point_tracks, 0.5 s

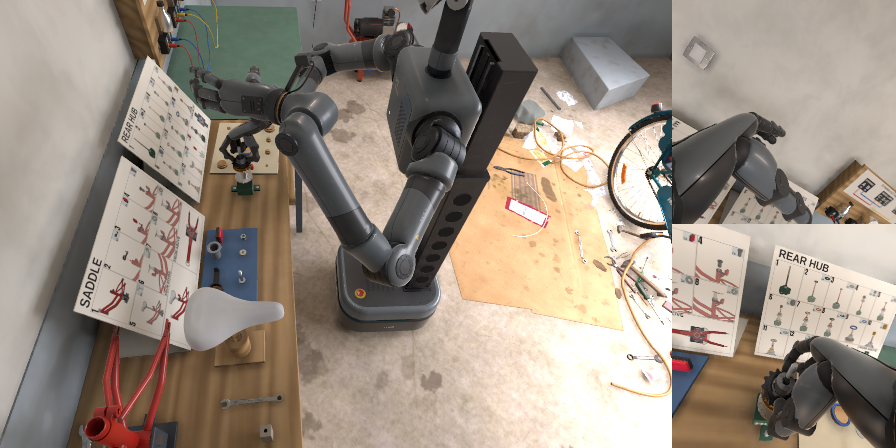R -291 -194 1169, -8 83 55, -98 -17 11, 23, tips 18 19 108, 26 73 109, 6 44 67, -13 42 60. L -219 -298 756, -45 -62 64, 89 -26 38, 96, tips 17 13 122, 29 -106 123, 6 -107 125, -18 -107 121. Base. Camera 1754, 7 -61 -79
0: (238.3, 121.7, 1.103)
1: (247.2, 160.9, 1.167)
2: (233.8, 158.8, 1.172)
3: (0.018, 0.019, 0.108)
4: (0.026, 0.073, 0.109)
5: (0.006, 0.044, 0.067)
6: (-0.013, 0.042, 0.060)
10: (243.3, 98.1, 0.680)
11: (253.4, 70.3, 0.778)
12: (195.3, 76.6, 0.734)
13: (0.017, 0.013, 0.122)
14: (0.029, -0.106, 0.123)
15: (0.006, -0.107, 0.125)
16: (-0.018, -0.107, 0.121)
base: (0.000, 0.000, 0.000)

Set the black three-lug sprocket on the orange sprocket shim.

0: (237.5, 120.9, 1.101)
1: (246.5, 160.1, 1.165)
2: (234.0, 158.4, 1.169)
3: (0.017, 0.020, 0.108)
4: (0.026, 0.068, 0.107)
6: (-0.013, 0.042, 0.061)
10: (243.5, 98.0, 0.679)
11: (253.6, 70.2, 0.778)
12: (195.4, 76.5, 0.734)
